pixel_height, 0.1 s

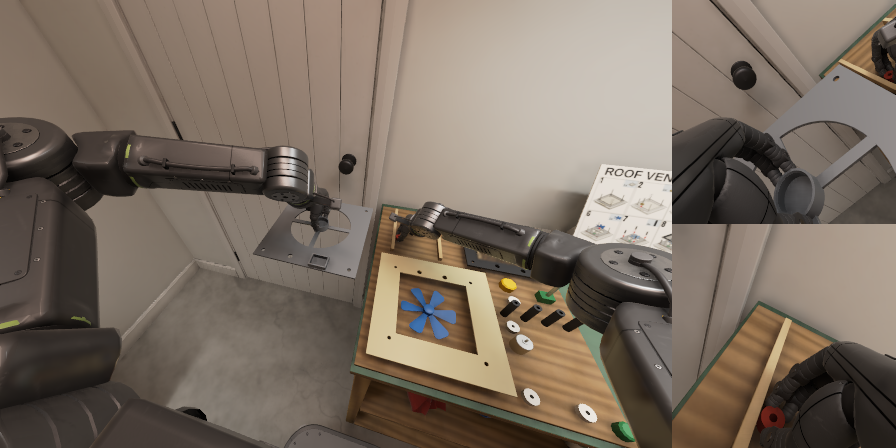R 206 515 498, -24 97 10, 38 0 92, 11, tips 12 26 104, 21 51 106, 5 49 105, -8 34 49, -18 33 44. L -39 356 394, 0 100 0, -26 0 -97, 30, tips 12 -17 104, 20 -61 105, 5 -60 105, -9 -36 47, -18 -35 43. Base. Camera 542, 0 68 73, 100 0 0

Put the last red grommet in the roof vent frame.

R406232060500498500489t503510497i498492497m500497499r500501499l500501500 L319220187500500500486t505464485i497521494m500516494r500500500l500500500 B500500500
